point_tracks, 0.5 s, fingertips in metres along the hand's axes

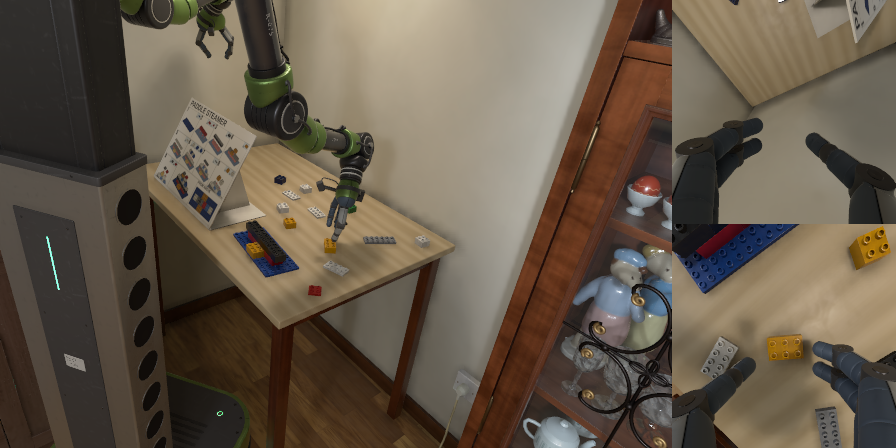R -4 15 1290, -29 85 44, -7 -47 88, 58, tips 0 -38 146, 12 37 147, -12 37 147. L -401 -580 1578, 0 64 76, -100 6 -5, 44, tips 0 31 145, 12 -30 147, -12 -30 147. Base. Camera 698, 11 -87 -48
0: (346.5, 190.1, 1.238)
1: (334.4, 235.3, 1.256)
2: (332.6, 221.6, 1.325)
3 thumb: (0.000, -0.038, 0.146)
4 index: (0.012, 0.037, 0.147)
5 middle: (-0.012, 0.037, 0.147)
10: (209.6, 17.5, 1.487)
11: (207.3, 52.6, 1.577)
12: (226.3, 51.9, 1.580)
13 thumb: (0.000, 0.031, 0.145)
14 index: (0.012, -0.030, 0.147)
15 middle: (-0.012, -0.030, 0.147)
base: (0.000, 0.000, 0.000)

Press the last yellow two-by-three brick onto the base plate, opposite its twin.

0: (344.7, 201.6, 1.255)
1: (332.9, 246.0, 1.273)
2: (331.2, 231.9, 1.342)
4 index: (0.012, 0.038, 0.147)
10: (209.6, 17.5, 1.486)
11: (207.2, 52.6, 1.577)
12: (226.4, 51.9, 1.580)
